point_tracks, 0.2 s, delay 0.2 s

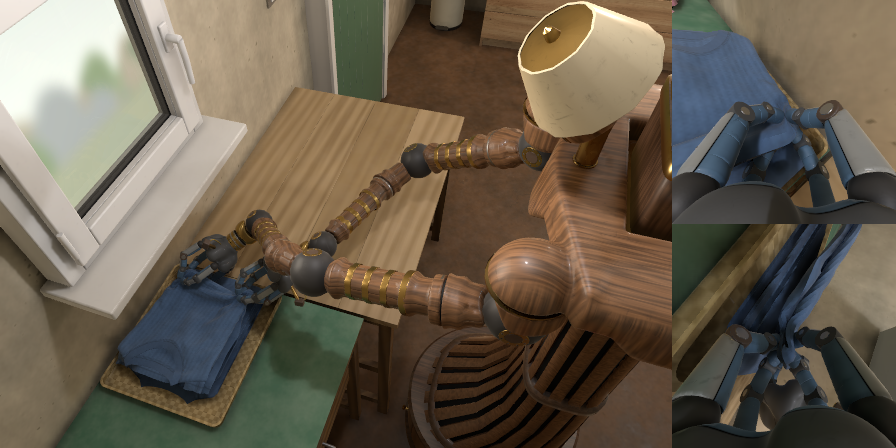R -277 209 1516, -85 52 7, -49 -74 -47, 6, tips 0 -14 173, 16 2 174, -2 12 172, -8 -1 171. L -455 165 1560, -80 59 6, -55 -70 -45, 6, tips 0 16 175, 14 2 174, -5 -9 173, -13 1 173. Base. Camera 2135, -6 -63 -77
0: (274.9, 273.2, 1.508)
1: (243.0, 297.3, 1.522)
2: (237.9, 291.3, 1.510)
3: (0.000, -0.014, 0.173)
4: (0.016, 0.002, 0.174)
5: (-0.002, 0.012, 0.172)
6: (-0.008, -0.001, 0.171)
10: (215.8, 254.2, 1.553)
11: (181.4, 274.8, 1.554)
12: (187.3, 280.4, 1.566)
13: (0.000, 0.016, 0.175)
14: (0.014, 0.002, 0.174)
15: (-0.005, -0.009, 0.173)
16: (-0.013, 0.001, 0.173)
base: (0.000, 0.000, 0.000)

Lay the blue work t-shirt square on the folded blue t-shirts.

0: (274.5, 271.0, 1.504)
1: (242.1, 294.3, 1.520)
2: (238.1, 289.8, 1.510)
3: (0.000, 0.004, 0.161)
4: (-0.018, 0.000, 0.148)
5: (0.000, -0.017, 0.150)
6: (0.016, 0.000, 0.151)
10: (216.4, 253.1, 1.554)
11: (182.7, 274.3, 1.556)
12: (187.2, 278.5, 1.566)
13: (0.000, -0.006, 0.160)
14: (-0.018, 0.000, 0.150)
15: (0.000, 0.018, 0.150)
16: (0.017, 0.000, 0.150)
